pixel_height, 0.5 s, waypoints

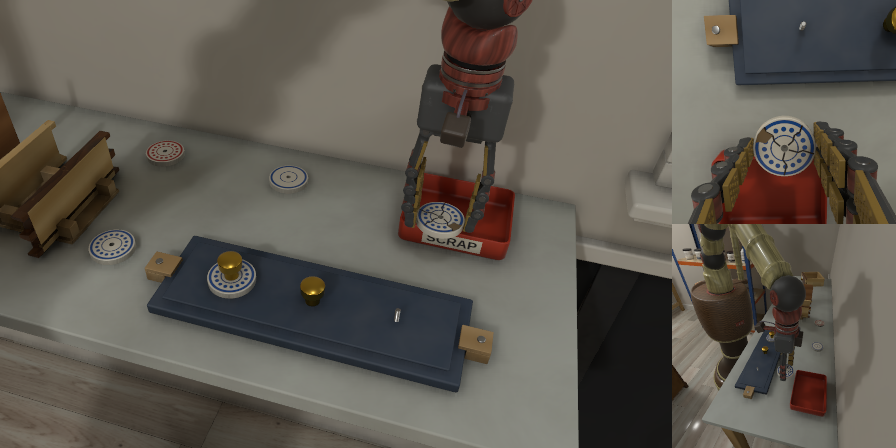R 146 485 557, -1 100 -1, -96 -1 26, 58. Camera 585, 2 68 74, 100 -3 0

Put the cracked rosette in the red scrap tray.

R464177085501499499494
